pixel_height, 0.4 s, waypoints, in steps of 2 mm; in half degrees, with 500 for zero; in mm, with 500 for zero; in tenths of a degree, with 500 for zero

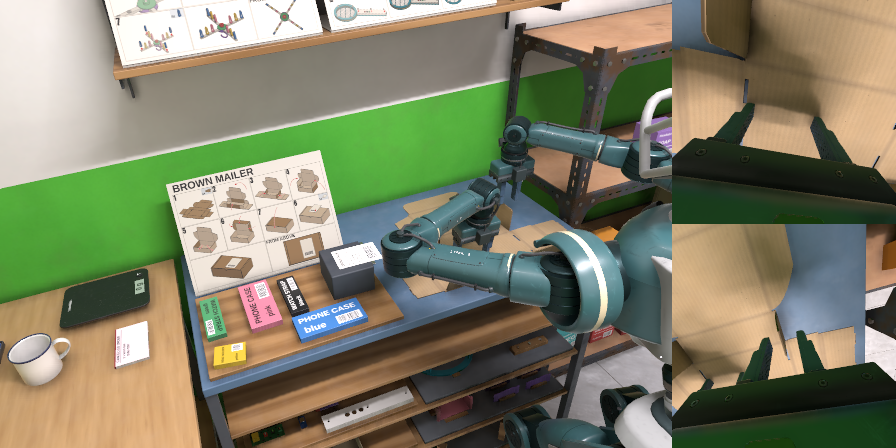R 426 755 1239, -1 100 6, 96 -1 30, 35. L 294 834 1086, -5 99 15, 95 0 31, 79. Base. Camera 1630, -5 54 84, 100 8 0

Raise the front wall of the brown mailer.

R501204422500496500481 L469257393498501501501 B500500500
